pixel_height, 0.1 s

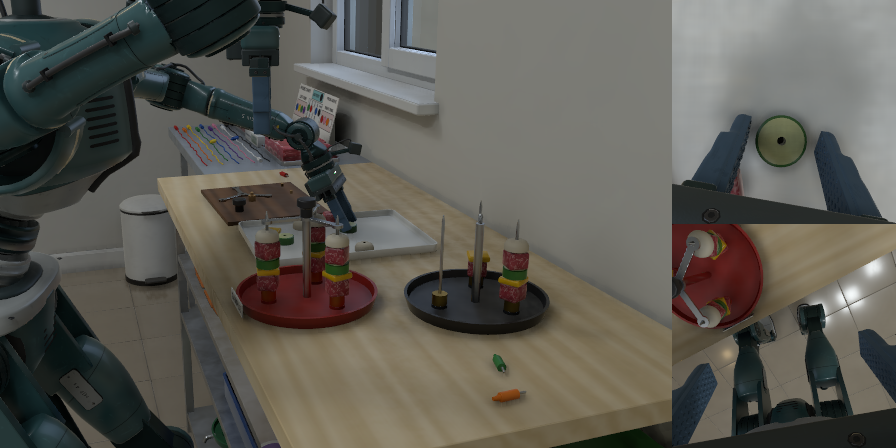R -98 166 1013, 0 100 0, 7 0 -100, 110. L 27 472 1532, 46 88 -10, -21 0 -98, 50. Base. Camera 499, 0 30 95, 100 0 0

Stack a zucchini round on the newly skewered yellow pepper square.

R262116333 L347223021500500500500 B500500500
